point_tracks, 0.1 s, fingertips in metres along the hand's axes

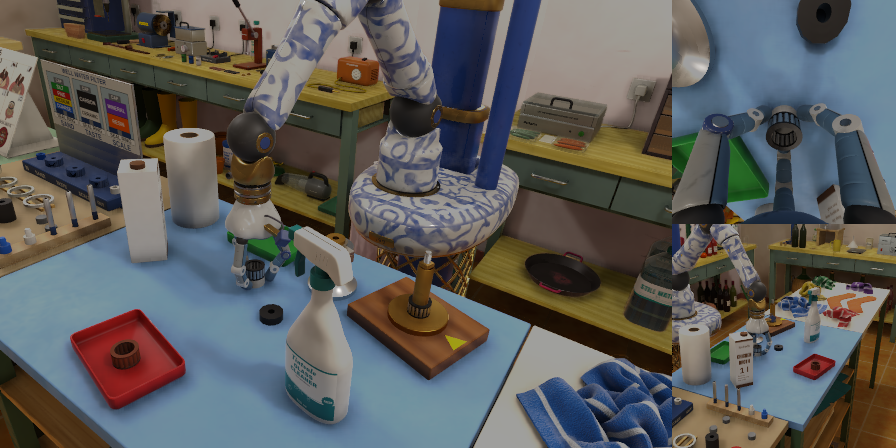R -144 89 850, -6 89 46, -98 3 -18, 34, tips 0 -25 147, 22 13 147, -22 13 147. Base. Camera 502, 6 -88 -47
0: (252.3, 212.7, 0.794)
1: (269.1, 272.6, 0.854)
2: (238.1, 274.0, 0.845)
3 thumb: (0.000, -0.025, 0.147)
4 index: (0.022, 0.013, 0.147)
5 middle: (-0.022, 0.013, 0.147)
base: (0.000, 0.000, 0.000)

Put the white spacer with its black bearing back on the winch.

0: (252.3, 212.6, 0.794)
1: (264.2, 272.8, 0.853)
2: (243.1, 273.7, 0.846)
3 thumb: (0.000, -0.019, 0.147)
4 index: (0.017, 0.010, 0.147)
5 middle: (-0.017, 0.010, 0.147)
